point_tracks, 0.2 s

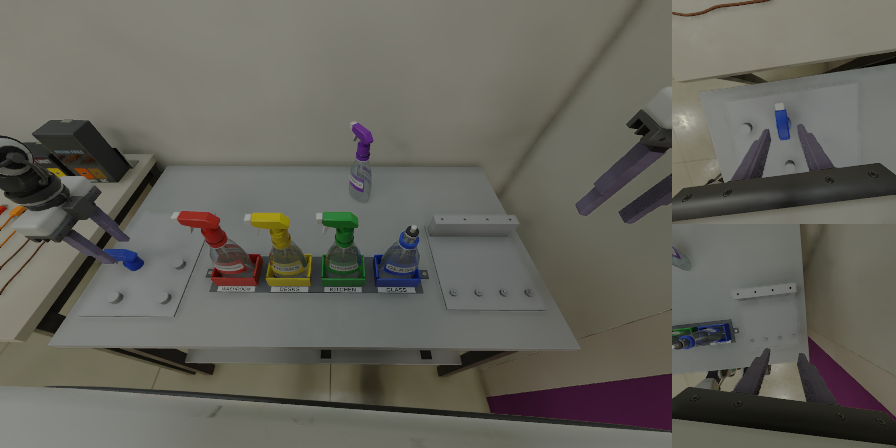R 423 -23 381, 0 62 79, 97 21 -16, 50. L -518 56 575, 0 62 79, 0 -79 62, 50. Base. Head 3 52. Camera 1324, 0 -62 -79
0: (697.9, 139.9, 0.287)
1: (582.3, 203.8, 0.387)
2: (634.1, 212.7, 0.376)
10: (69.8, 213.9, 0.480)
11: (121.4, 234.9, 0.596)
12: (104.8, 260.2, 0.553)
base: (0.000, 0.000, 0.000)
head: (0.059, 0.907)

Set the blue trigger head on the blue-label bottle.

0: (697.8, 139.6, 0.287)
1: (582.3, 203.7, 0.387)
2: (634.1, 212.6, 0.375)
10: (76.6, 218.8, 0.492)
11: (126.0, 238.4, 0.608)
12: (110.0, 263.4, 0.565)
head: (0.057, 0.907)
